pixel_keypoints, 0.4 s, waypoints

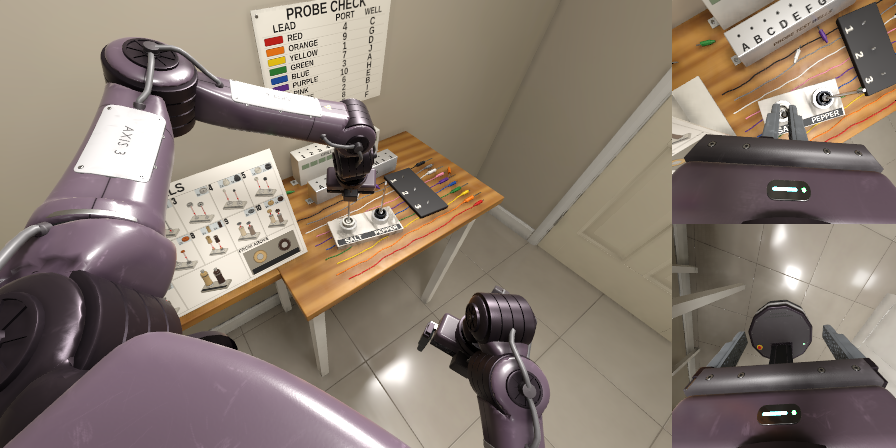R 222 265 547, 0 65 76, 84 41 -36, 110. L 36 -77 756, 2 24 97, 100 3 -3, 11. Base. Head 33 49. Camera 678, 0 -65 -76

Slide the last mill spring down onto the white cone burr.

R637673501582676501649736501 L513462581515482569508482569 B500500500
